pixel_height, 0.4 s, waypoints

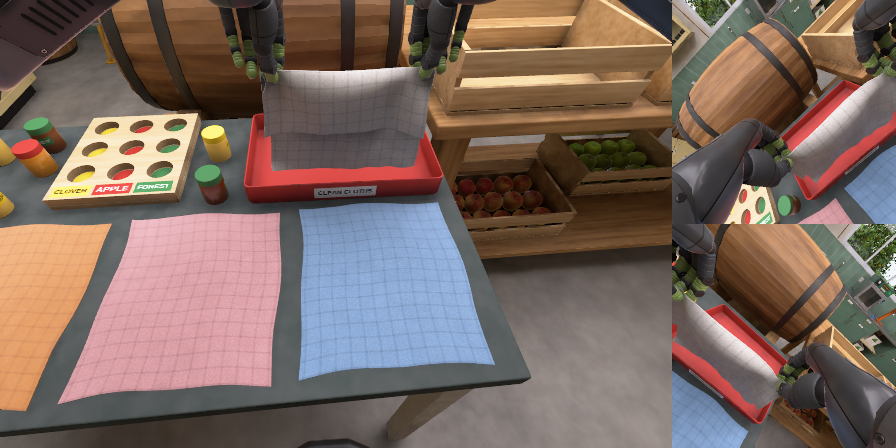R 121 216 438, 0 100 0, -22 0 98, 0, tips 15 47 123, 21 59 126, 4 59 124, -13 55 122, -28 57 110. L -84 215 423, 0 100 0, -7 0 -100, 0, tips 17 -46 122, 21 -60 125, 4 -54 124, -12 -54 122, -27 -56 110. Base. Head -3 42. Camera 443, 1 78 63, 100 -1 0

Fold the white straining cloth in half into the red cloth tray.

R424070228t504526485i499480492m501496498r500500500l500500500 L270074228500500500500t503475486i499515494m501506496r500500500l500500500 B500500500
